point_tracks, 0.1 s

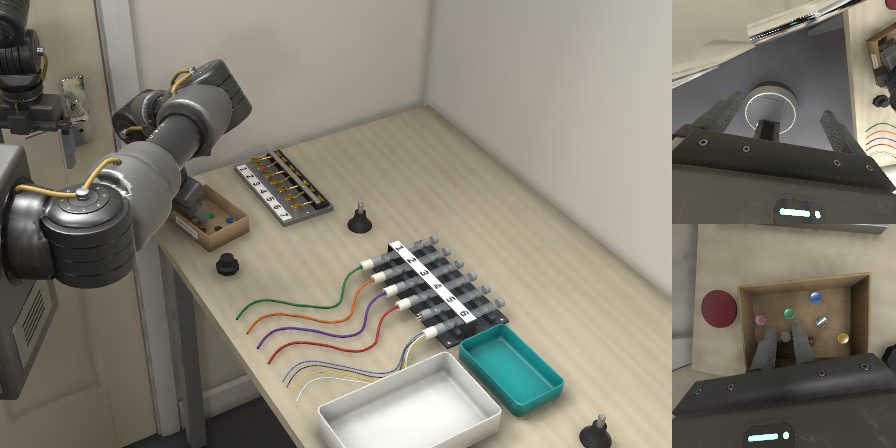R -276 -22 1829, 25 50 83, 78 41 -48, 23. L -523 -115 1622, -3 78 62, 100 6 -4, 110. Camera 1156, 3 -78 -62
0: (171.1, 179.3, 1.730)
1: (187.6, 207.7, 1.840)
2: (202.9, 216.4, 1.819)
10: (23.0, 98.0, 1.547)
11: (72.3, 159.6, 1.620)
12: (-1.1, 155.1, 1.624)

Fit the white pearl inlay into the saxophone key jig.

0: (171.5, 182.6, 1.735)
1: (187.9, 210.6, 1.845)
2: (203.2, 219.3, 1.824)
10: (22.8, 98.1, 1.547)
11: (72.1, 159.7, 1.619)
12: (-1.2, 155.2, 1.624)
